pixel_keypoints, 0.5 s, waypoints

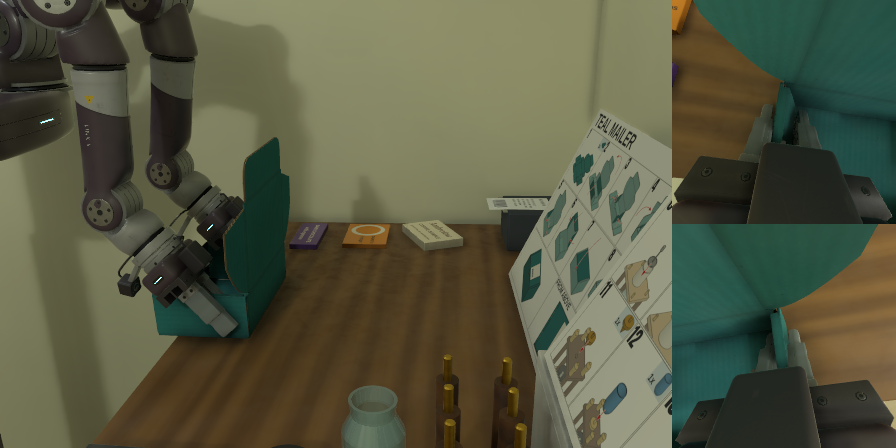R -152 136 875, 68 72 13, -16 32 -93, 13. L -120 65 1064, 69 71 14, -17 34 -93, 28. Base. Camera 1225, -4 -95 -31

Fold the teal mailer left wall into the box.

R330555499394639495388651502 L379483498427562510433548500 B500500500
